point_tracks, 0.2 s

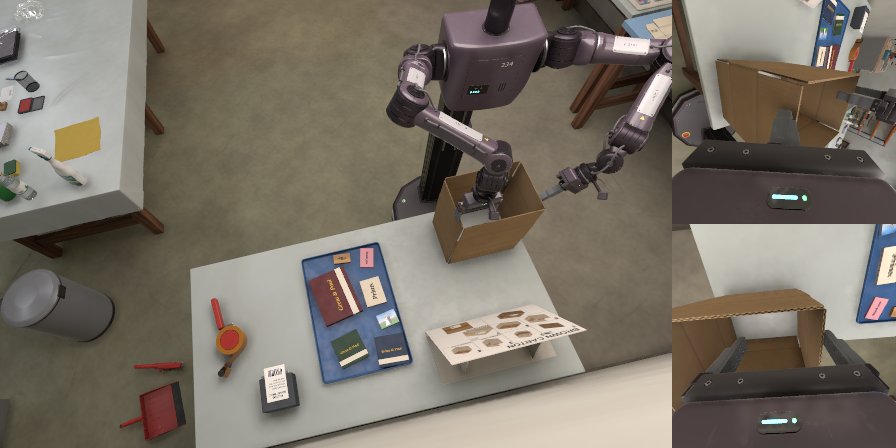R 465 -35 1269, 10 45 89, -97 23 -1, 110. L 706 -93 1282, -62 48 63, -76 -15 -63, 0. Base. Camera 1492, -10 -45 -89
0: (482.2, 194.1, 1.162)
1: (492.1, 208.0, 1.270)
2: (454.7, 216.9, 1.269)
10: (579.0, 176.1, 1.207)
11: (541.7, 195.1, 1.275)
12: (544.1, 196.3, 1.288)
base: (0.000, 0.000, 0.000)

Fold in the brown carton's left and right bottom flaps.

0: (488.2, 193.4, 1.171)
1: (497.6, 207.4, 1.278)
2: (460.5, 216.2, 1.277)
10: (569.8, 179.6, 1.216)
11: (533.3, 198.4, 1.285)
12: (535.8, 199.5, 1.297)
